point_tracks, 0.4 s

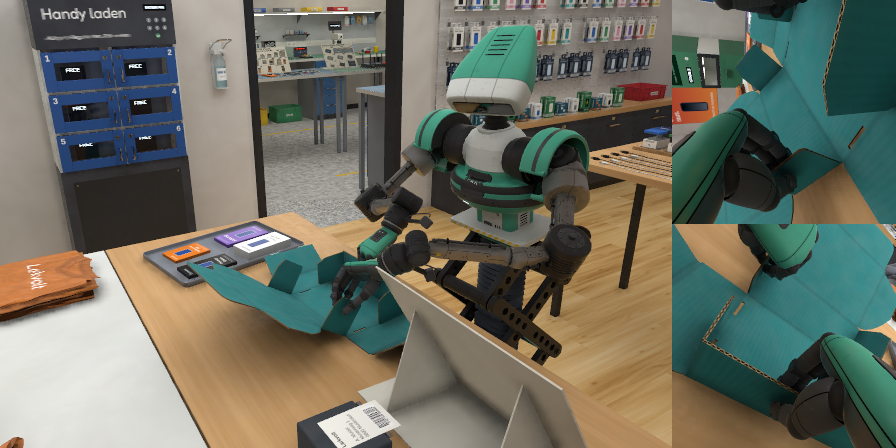R 104 148 1447, 2 94 33, -85 19 -49, 0, tips 13 34 124, 20 46 123, 4 47 123, -13 48 121, -27 50 109. L 19 190 1280, -55 83 -8, 55 29 -78, 0, tips 13 -37 124, 21 -51 124, 4 -50 125, -13 -50 121, -28 -50 110. Base. Camera 706, -2 -94 -35
0: (375.8, 236.9, 1.408)
1: (378.7, 279.7, 1.452)
2: (372.3, 281.6, 1.443)
3: (0.013, 0.034, 0.124)
4: (0.020, 0.046, 0.123)
5: (0.004, 0.047, 0.123)
6: (-0.013, 0.048, 0.121)
7: (-0.027, 0.050, 0.109)
10: (372.3, 262.5, 1.289)
11: (346.1, 308.7, 1.272)
12: (341.1, 305.1, 1.288)
13: (0.013, -0.037, 0.124)
14: (0.021, -0.051, 0.124)
15: (0.004, -0.050, 0.125)
16: (-0.013, -0.050, 0.121)
17: (-0.028, -0.050, 0.110)
base: (0.000, 0.000, 0.000)

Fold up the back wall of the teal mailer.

0: (375.3, 241.3, 1.412)
1: (378.3, 283.8, 1.457)
2: (371.9, 285.6, 1.448)
3: (0.018, 0.057, 0.115)
4: (0.020, 0.038, 0.120)
5: (0.005, 0.044, 0.122)
6: (-0.012, 0.045, 0.119)
7: (-0.027, 0.049, 0.109)
10: (390.5, 271.1, 1.333)
11: (359.6, 311.0, 1.302)
12: (354.5, 307.4, 1.318)
13: (0.018, -0.059, 0.115)
14: (0.020, -0.043, 0.121)
15: (0.004, -0.044, 0.122)
16: (-0.012, -0.046, 0.120)
